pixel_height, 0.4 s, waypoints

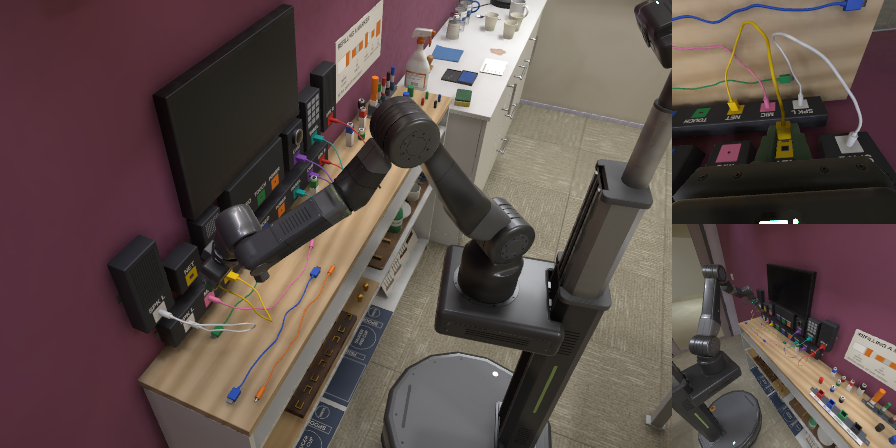R -275 924 826, -39 90 18, -42 0 -91, 19. Base. Camera 1113, 0 67 74, 100 0 0

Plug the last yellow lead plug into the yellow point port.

R213282184500500500481 B500500500
